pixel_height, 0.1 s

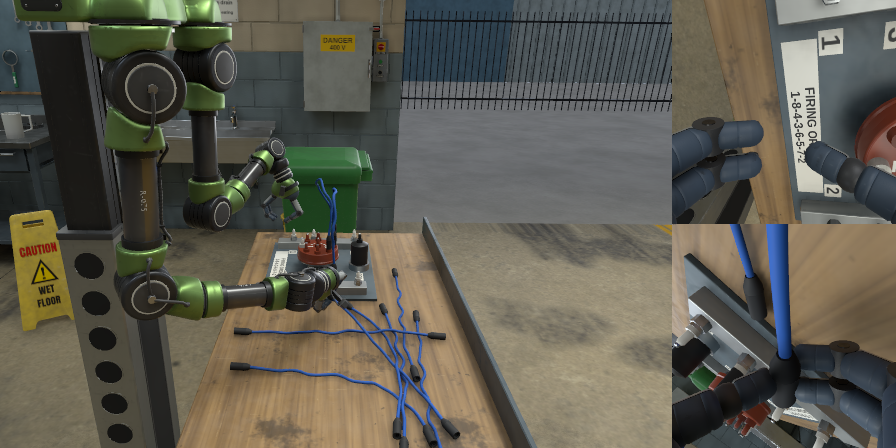R -11 688 1220, 11 71 70, -67 57 -47, 8, tips 0 -12 124, 12 13 132, -12 13 131. L -181 605 1568, -19 98 -3, 96 18 -21, 26, tips 0 22 129, 12 -21 131, -12 -21 131. Base. Camera 750, 0 36 93, 100 -1 0

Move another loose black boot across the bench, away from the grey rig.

R304307052486469509492t500516491i500478483m500481488 L279221145500500500501t500500500i500500499m500500500 B500500500
